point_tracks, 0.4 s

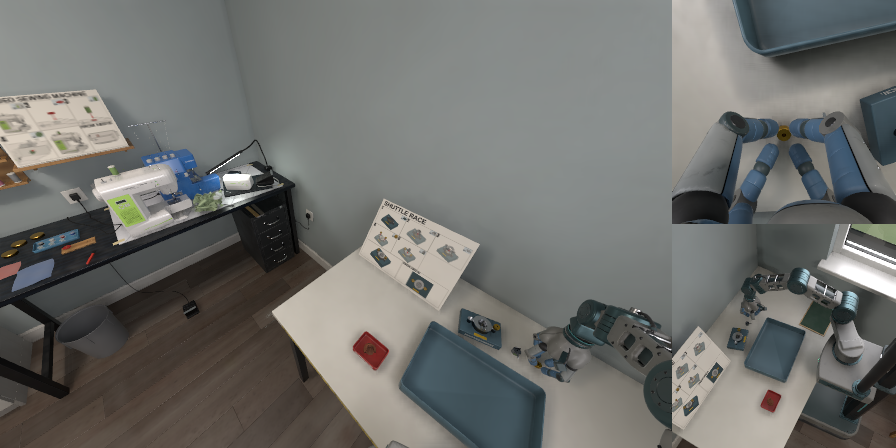R 649 434 706, 0 78 62, 11 -62 78, 25, tips 0 -22 157, 22 0 158, 0 22 157, -22 0 157. Base. Camera 1564, 0 -78 -62
0: (565.4, 343.7, 0.631)
1: (545.6, 368.9, 0.688)
2: (536.8, 353.1, 0.724)
3: (0.000, -0.022, 0.157)
4: (0.022, 0.000, 0.158)
5: (0.000, 0.022, 0.157)
6: (-0.022, 0.000, 0.157)
base: (0.000, 0.000, 0.000)

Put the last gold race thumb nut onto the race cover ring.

0: (563.6, 344.5, 0.637)
1: (544.0, 369.4, 0.693)
2: (535.3, 353.7, 0.729)
3: (0.000, -0.021, 0.157)
6: (-0.023, 0.000, 0.157)
